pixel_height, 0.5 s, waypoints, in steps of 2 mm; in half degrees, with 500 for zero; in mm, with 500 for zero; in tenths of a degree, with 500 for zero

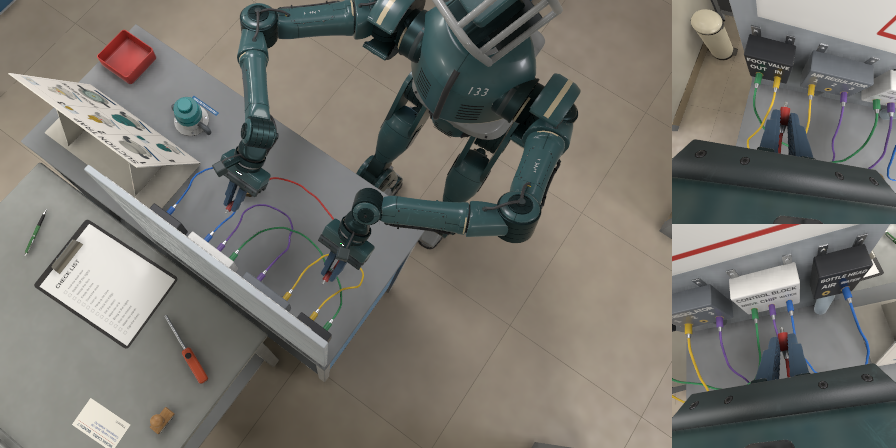R -223 1335 466, -37 79 -49, -81 -1 59, 13. L 8 1332 298, -37 78 -50, -80 1 60, 12. Base. Camera 2431, 2 95 30, 100 -2 0

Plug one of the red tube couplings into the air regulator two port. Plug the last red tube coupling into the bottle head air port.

R231202548500500500487 L329272550500500500488 B500470499
